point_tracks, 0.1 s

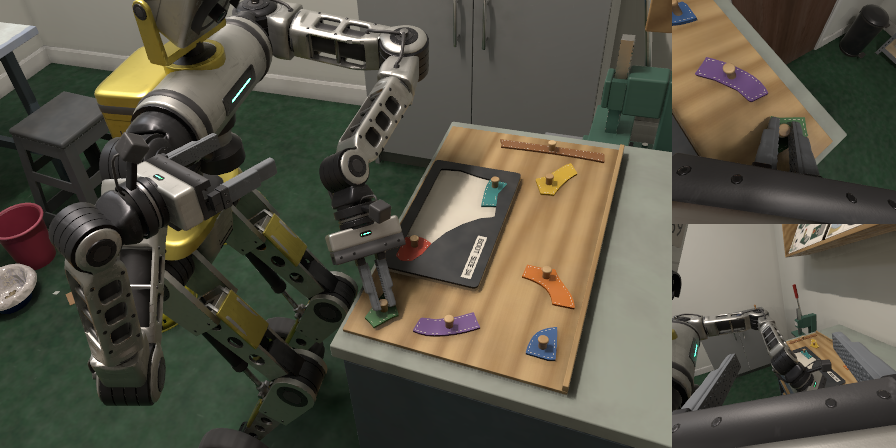R -125 -85 830, 72 -48 51, 68 33 -65, 110. L 72 118 1019, 28 96 -1, -95 28 -14, 13. Base. Camera 809, -12 -74 -66
0: (154.0, 199.3, 0.769)
1: (206.8, 141.9, 0.872)
2: (267.7, 169.6, 0.788)
10: (359.5, 224.9, 1.021)
11: (371.6, 302.7, 1.017)
12: (391.6, 296.4, 1.022)
base: (0.000, 0.000, 0.000)

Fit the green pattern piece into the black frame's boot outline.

0: (153.8, 199.2, 0.769)
1: (206.7, 141.9, 0.872)
2: (267.5, 169.5, 0.788)
10: (359.4, 213.2, 1.011)
11: (375.9, 290.4, 1.008)
12: (388.4, 286.5, 1.011)
